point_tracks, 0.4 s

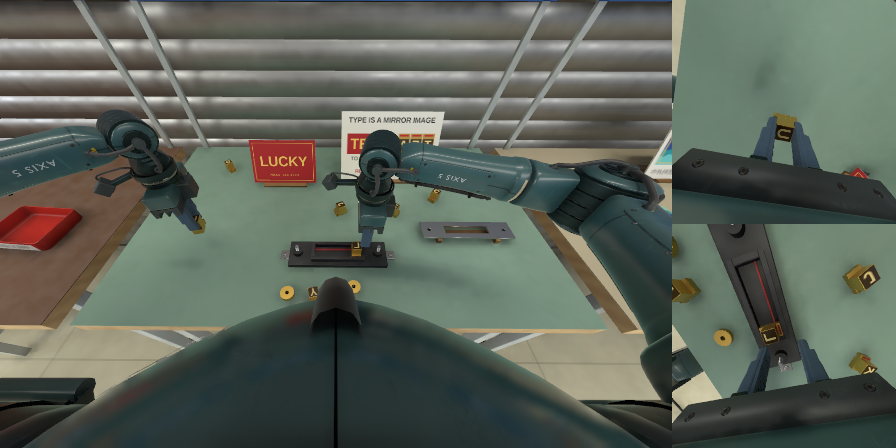R 68 22 519, -1 63 78, 6 -77 63, 40. L -326 -8 514, 0 63 77, -22 -75 62, 21. Base. Head 0 51. Camera 487, 0 -63 -77
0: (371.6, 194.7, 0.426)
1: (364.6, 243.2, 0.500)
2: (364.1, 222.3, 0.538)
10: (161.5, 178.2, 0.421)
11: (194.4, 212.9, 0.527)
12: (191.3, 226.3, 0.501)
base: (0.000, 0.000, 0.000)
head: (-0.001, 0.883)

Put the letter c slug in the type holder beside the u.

0: (416.4, 166.7, 0.479)
1: (399.9, 213.5, 0.555)
2: (405.1, 197.7, 0.590)
10: (229.3, 182.9, 0.412)
11: (249.6, 220.8, 0.511)
12: (248.7, 227.6, 0.498)
